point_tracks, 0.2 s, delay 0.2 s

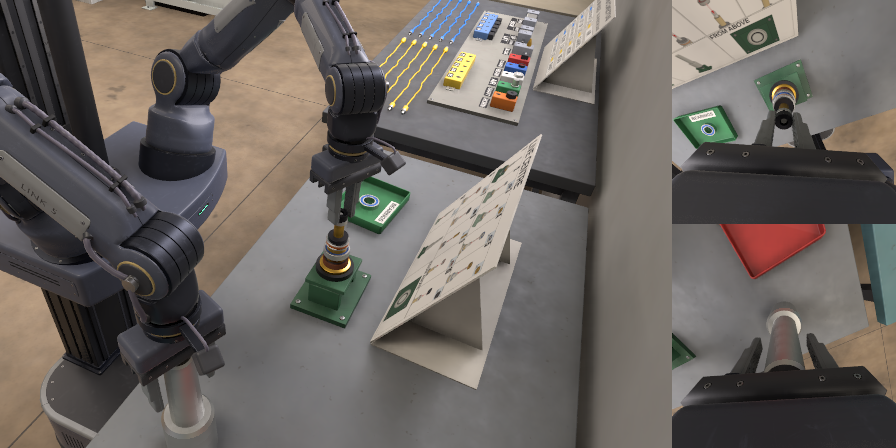R -196 203 673, -8 77 64, -70 41 -58, 64. L 9 -20 885, -8 76 64, -77 36 -53, 24. Base. Camera 747, 8 -77 -64
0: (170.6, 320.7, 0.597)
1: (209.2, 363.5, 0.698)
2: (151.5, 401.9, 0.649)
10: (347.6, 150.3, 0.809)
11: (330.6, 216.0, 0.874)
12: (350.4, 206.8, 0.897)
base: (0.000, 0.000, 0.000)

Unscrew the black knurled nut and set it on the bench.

0: (165.9, 302.4, 0.578)
1: (207.6, 349.8, 0.678)
2: (147.0, 387.4, 0.630)
10: (346.7, 149.4, 0.808)
11: (337.9, 213.7, 0.878)
12: (342.1, 207.0, 0.892)
